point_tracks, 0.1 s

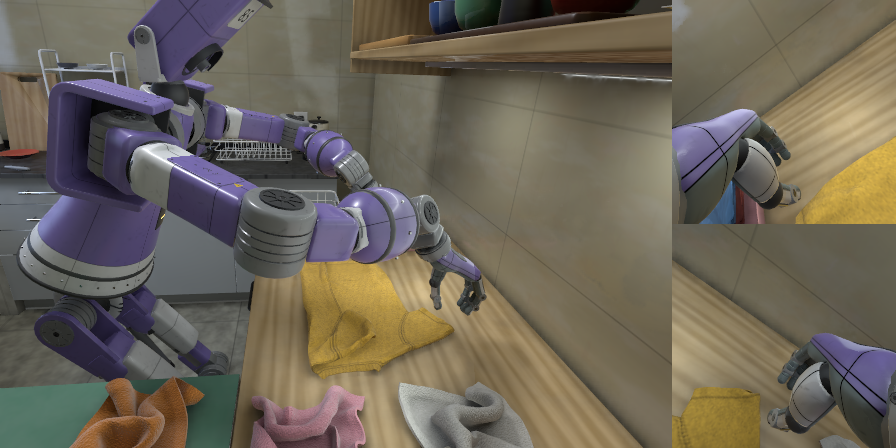R 232 160 788, -4 92 39, 99 -1 12, 35, tips 15 22 124, 21 72 125, 4 72 125, -12 72 121. L 137 43 1059, -4 92 38, -99 1 -12, 35, tips 15 -22 125, 21 -72 126, 4 -71 125, -13 -72 121. Base. Camera 528, 4 -92 -38
0: (459.0, 248.9, 0.742)
1: (436.4, 302.4, 0.785)
2: (462.3, 301.5, 0.791)
3: (0.015, 0.022, 0.124)
4: (0.021, 0.072, 0.125)
5: (0.004, 0.072, 0.125)
6: (-0.012, 0.072, 0.121)
10: (389.2, 197.1, 1.013)
11: (375.3, 239.0, 1.055)
12: (395.0, 238.7, 1.062)
13: (0.015, -0.022, 0.125)
14: (0.021, -0.072, 0.126)
15: (0.004, -0.071, 0.125)
16: (-0.013, -0.072, 0.121)
base: (0.000, 0.000, 0.000)

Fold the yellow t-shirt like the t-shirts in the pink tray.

0: (458.2, 249.1, 0.743)
1: (435.8, 302.5, 0.786)
2: (461.6, 301.6, 0.793)
4: (0.021, 0.073, 0.125)
10: (387.2, 197.3, 1.013)
11: (373.4, 239.3, 1.056)
12: (393.2, 239.0, 1.062)
